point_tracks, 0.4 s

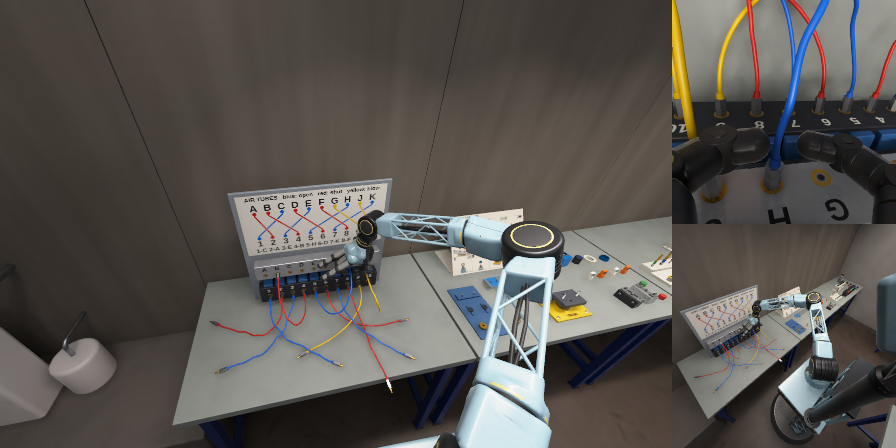R 56 205 1109, -27 75 61, -94 -5 -35, 20, tips 0 -23 157, 30 123 159, 0 20 160, -30 125 157. Base. Head -9 36. Camera 1003, 0 -81 -58
0: (357.5, 252.5, 1.036)
1: (352.8, 271.8, 1.116)
2: (344.0, 272.0, 1.102)
3: (0.000, -0.023, 0.157)
4: (0.030, 0.123, 0.159)
5: (0.000, 0.020, 0.160)
6: (-0.030, 0.125, 0.157)
base: (0.000, 0.000, 0.000)
head: (-0.151, 0.621)

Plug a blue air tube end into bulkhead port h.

0: (353.6, 250.9, 0.997)
1: (349.5, 271.4, 1.076)
2: (339.7, 272.6, 1.057)
3: (0.000, -0.027, 0.160)
4: (0.030, 0.125, 0.157)
5: (0.000, 0.020, 0.161)
base: (0.000, 0.000, -0.001)
head: (-0.154, 0.622)
